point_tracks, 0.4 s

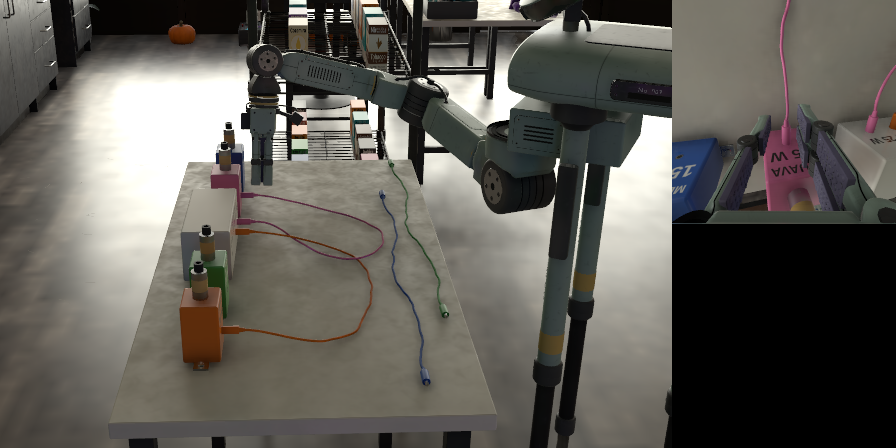R -159 -105 2018, -3 98 20, 3 20 -98, 30. Base. Camera 793, 0 -92 -40
0: (262.4, 118.9, 1.994)
1: (261.9, 172.7, 2.043)
2: (260.8, 176.2, 1.994)
base: (0.000, 0.000, 0.000)

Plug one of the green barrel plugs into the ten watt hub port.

0: (291.4, 106.0, 2.022)
1: (291.0, 158.6, 2.075)
2: (284.5, 162.3, 2.028)
